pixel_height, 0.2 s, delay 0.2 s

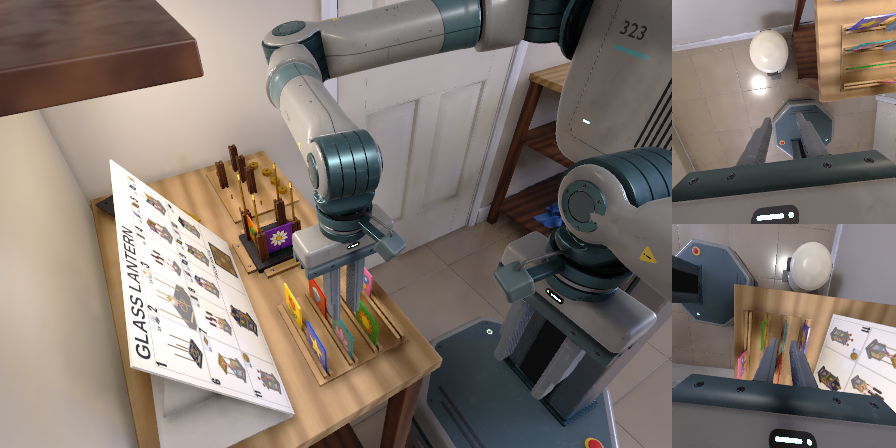R 8 508 385, 0 100 0, -88 0 -48, 22. L 224 452 250, 0 100 0, -50 0 86, 46. Base. Camera 630, 0 66 75, 100 1 0

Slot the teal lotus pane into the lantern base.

R343311108500499500500 L523366178500500500500 B500500500
